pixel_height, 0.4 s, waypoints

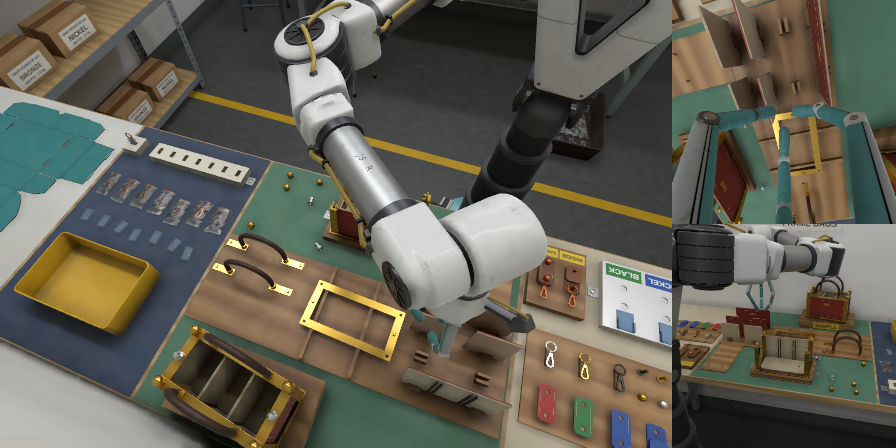R 136 599 167, 1 100 2, -90 1 -43, 25, tips 0 -19 200, 16 9 200, -16 10 200. Base. Camera 740, -3 86 52, 100 4 0

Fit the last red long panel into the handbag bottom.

R462385134499533501500t500500500i500500500m500500500 B500500500
